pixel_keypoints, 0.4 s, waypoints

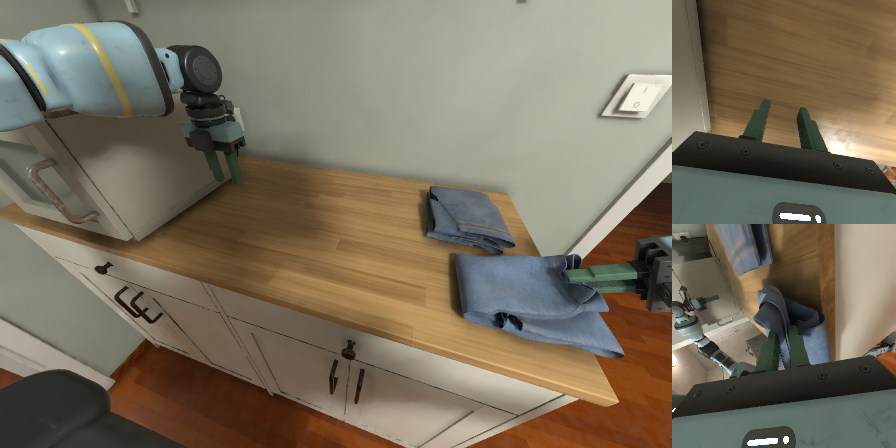R 404 96 377, -83 22 52, 47 77 42, 15. L -254 -110 526, -1 78 62, 95 19 -23, 39. Base. Camera 1243, 0 -78 -63

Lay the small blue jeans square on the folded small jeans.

R855568490739566484739594498 L374348499
